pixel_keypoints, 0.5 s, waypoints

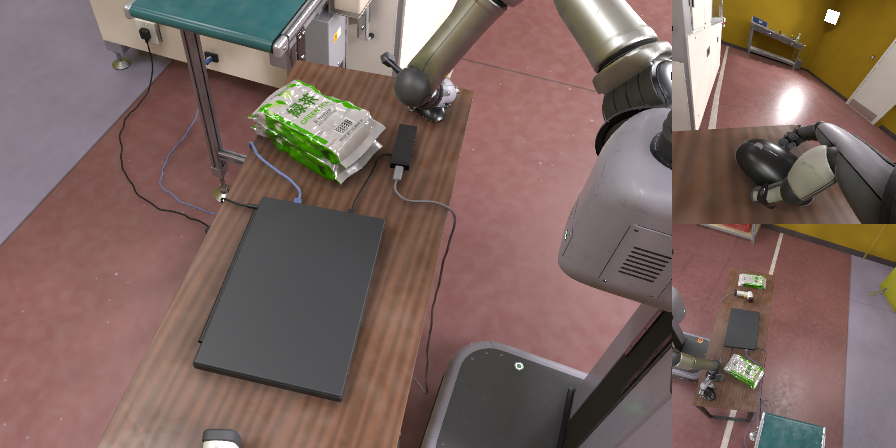R 191 -252 1270, -16 21 97, 90 -38 23, 61, tips 14 1 104, 20 74 105, 6 77 105, -8 34 56. Camera 858, 0 -62 -79

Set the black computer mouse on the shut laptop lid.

R610280502578325504603310500t499513500i500495500m499493500r500500497
